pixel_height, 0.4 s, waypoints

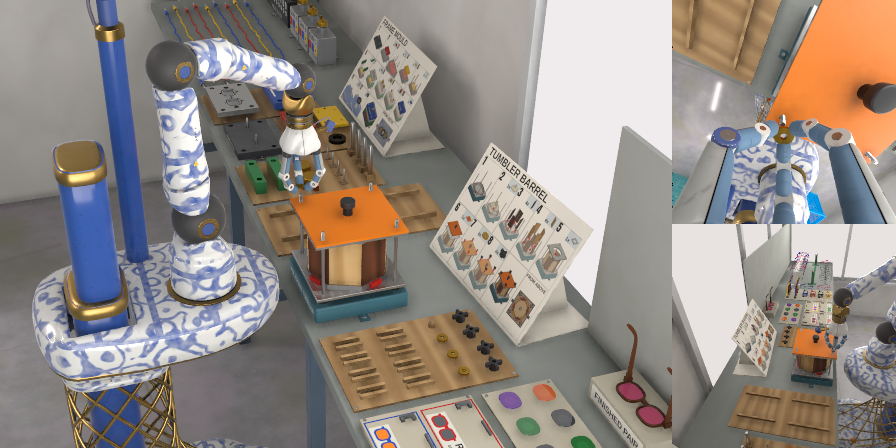R -76 1105 1938, 1 100 -1, 24 -1 -97, 18, tips 0 -16 146, 13 8 146, -17 9 146. Base. Camera 1349, 0 53 85, 100 0 0

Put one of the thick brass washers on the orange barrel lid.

R300187234501500501486t500507497i490497496m511494494 B500500500
